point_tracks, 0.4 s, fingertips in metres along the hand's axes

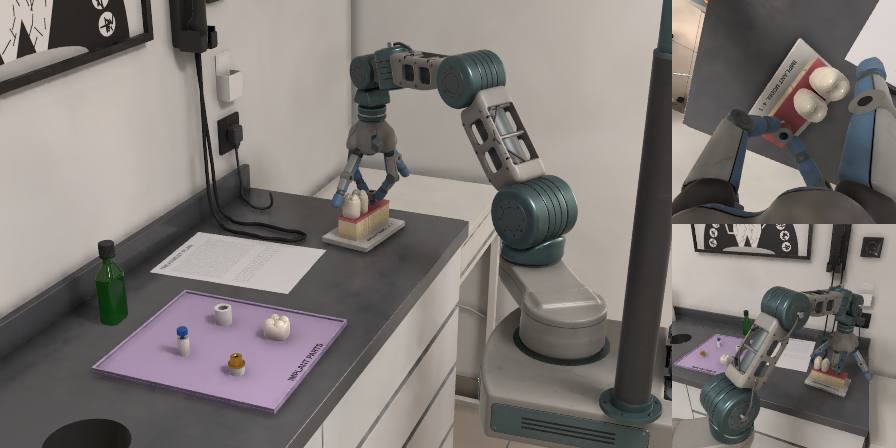R 76 -71 2070, 1 92 39, -75 -25 61, 20, tips 0 -20 157, 115 0 145, 0 19 157, -117 0 144. Camera 837, -1 -92 -39
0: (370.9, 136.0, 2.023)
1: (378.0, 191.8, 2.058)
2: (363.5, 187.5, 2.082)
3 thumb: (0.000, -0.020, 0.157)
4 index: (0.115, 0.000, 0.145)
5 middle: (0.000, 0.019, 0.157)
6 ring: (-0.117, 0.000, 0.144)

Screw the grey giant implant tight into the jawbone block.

0: (370.8, 135.7, 2.023)
1: (371.5, 191.4, 2.058)
2: (370.0, 187.3, 2.081)
3 thumb: (0.000, -0.017, 0.155)
4 index: (0.112, 0.000, 0.147)
5 middle: (0.000, 0.014, 0.155)
6 ring: (-0.111, 0.000, 0.149)
